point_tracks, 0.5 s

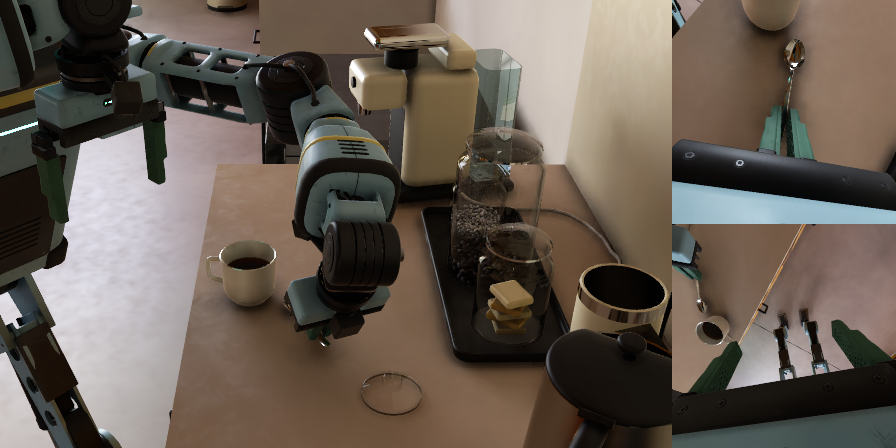R -238 -36 917, -2 86 51, -68 36 -64, 110. L -21 131 1105, -23 48 85, 91 -19 36, 8. Camera 707, 2 -86 -51
0: (94.6, 80.7, 0.856)
1: (158.5, 168.9, 0.958)
2: (53.4, 210.2, 0.876)
10: (340.8, 287.2, 1.003)
11: (328.9, 324.1, 1.110)
12: (308.3, 329.4, 1.100)

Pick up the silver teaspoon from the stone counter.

0: (94.1, 80.9, 0.856)
1: (158.1, 169.0, 0.959)
2: (53.0, 210.3, 0.876)
10: (332.0, 234.0, 0.996)
11: (321.2, 277.1, 1.103)
12: (300.6, 282.1, 1.092)
